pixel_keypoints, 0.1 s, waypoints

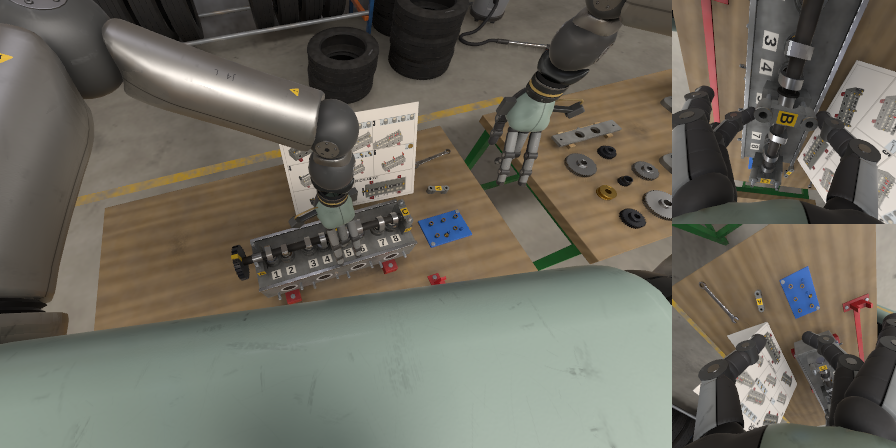R 380 -178 609, 0 45 89, -4 89 -45, 42, tips 0 -31 145, 23 102 129, 0 29 147, -23 102 129. L -6 10 628, 0 44 90, -45 -80 40, 67, tips 0 47 145, 23 -82 143, 0 -38 146, -23 -83 143. Base. Camera 783, 0 -44 -90

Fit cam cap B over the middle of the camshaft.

R693321500656370503662404498t500499500i500500500m500500500r500500500 L496470513490489507504525517t500494500i500500500m500509499r500499500 B499499500
